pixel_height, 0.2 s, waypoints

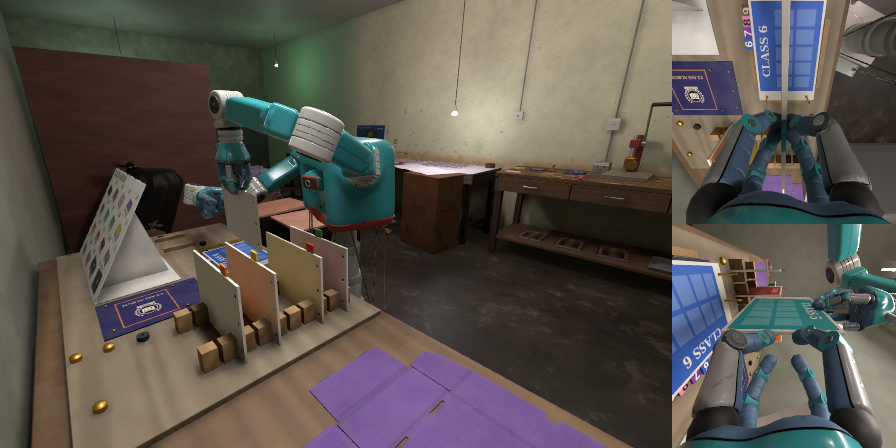R -357 236 944, 66 1 -75, -53 -70 -48, 28, tips 0 -21 123, 21 0 123, 0 21 123, -21 0 123. L -268 169 847, 0 100 0, 7 0 100, 4, tips 0 9 121, 8 0 122, 0 -9 122, -9 0 122. Base. Camera 410, 0 30 95, 100 1 0

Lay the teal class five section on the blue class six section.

R221205174500500500500t500500500i500500500m500501500r499500499 L236189241500500500496t500480485i468500472m500531473r532500472 B500500501
